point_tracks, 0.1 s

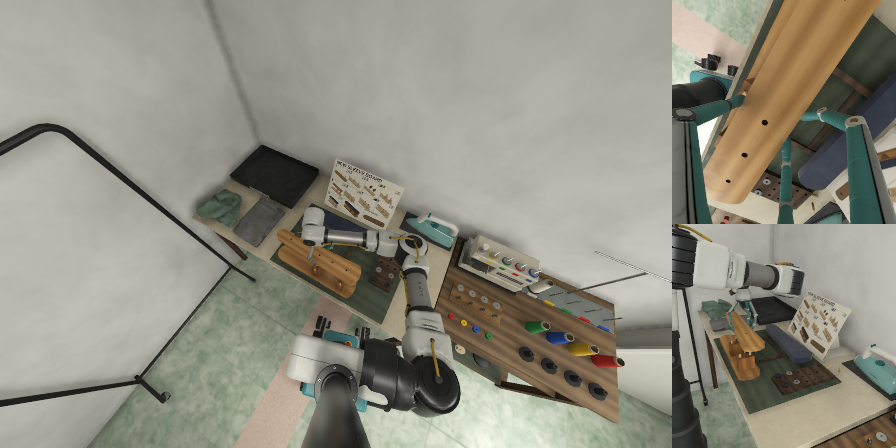R -77 130 1104, 3 51 86, 47 -77 43, 74, tips 0 -70 198, 22 19 198, -25 19 198. Base. Camera 1992, 0 -49 -87
0: (317.0, 238.4, 1.000)
1: (314.6, 257.3, 1.083)
2: (324.2, 241.7, 1.124)
3: (0.000, -0.070, 0.198)
4: (0.022, 0.019, 0.198)
5: (-0.025, 0.019, 0.198)
base: (0.000, 0.000, 0.000)

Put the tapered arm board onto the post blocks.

0: (313.2, 243.9, 0.992)
1: (312.1, 261.4, 1.077)
2: (320.3, 248.1, 1.112)
3: (0.000, -0.029, 0.196)
4: (0.020, -0.010, 0.192)
5: (-0.024, -0.006, 0.194)
